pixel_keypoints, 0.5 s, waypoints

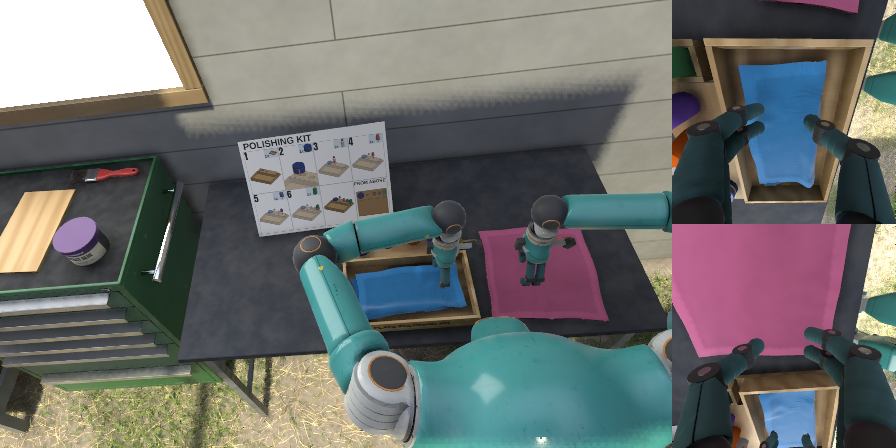R 475 112 1142, 12 58 80, -1 81 -59, 44, tips 0 -31 145, 12 30 147, -12 30 147. L 269 124 1163, 12 59 80, -3 81 -59, 43, tips 0 31 146, 12 -30 146, -12 -30 147. Base. Camera 1141, -12 -58 -81

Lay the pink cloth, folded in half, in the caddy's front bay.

R765510529746536524752564528i500500500m500500500 L674513531667565532664538527t500500500i500500500m500500500 B500500500
